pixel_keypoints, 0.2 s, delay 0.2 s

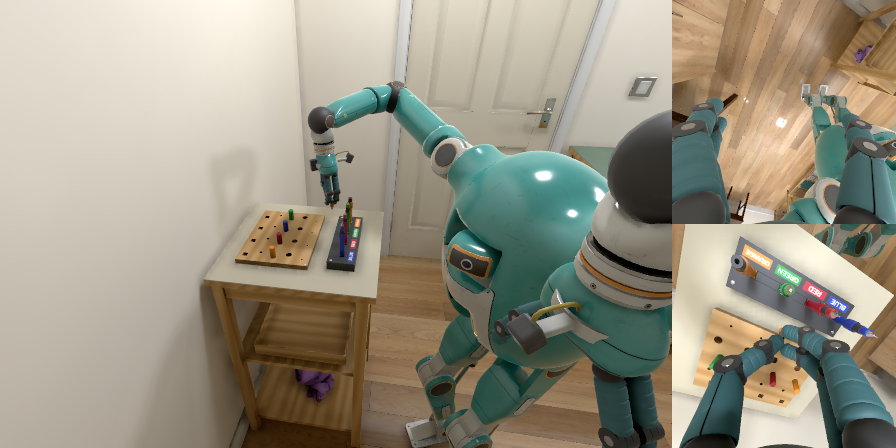R -18 -74 1049, 9 86 50, 35 44 -83, 0, tips 0 -9 145, 12 6 147, -12 3 146. L 205 163 333, 1 83 56, -26 -54 80, 126, tips 0 75 145, 12 -74 147, -12 -74 147. Base. Camera 1525, -1 -83 -55

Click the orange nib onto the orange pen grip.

R505382537507437535509440535t500502499i500496499m500500501 L766622499 B500500500
